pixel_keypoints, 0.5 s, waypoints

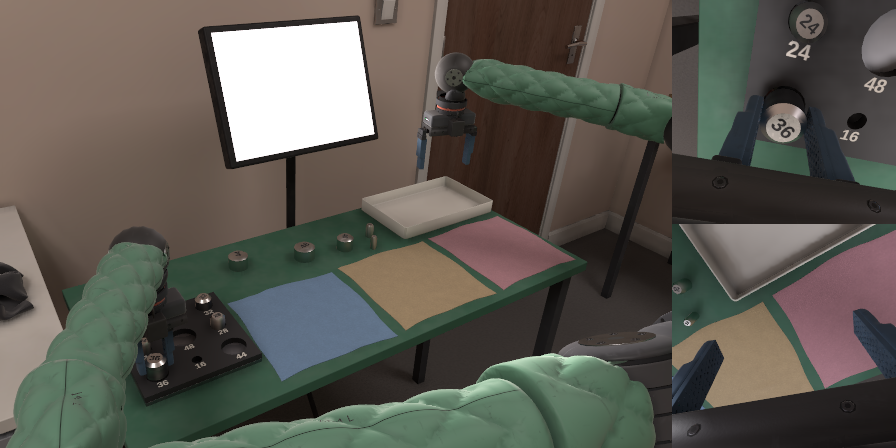R 256 -150 1391, -3 88 48, 95 -12 29, 110. L -302 230 978, -4 88 48, 83 -24 50, 35. Base. Camera 727, 4 -88 -48

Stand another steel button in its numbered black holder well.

R612332501 L312623506325706496314713514
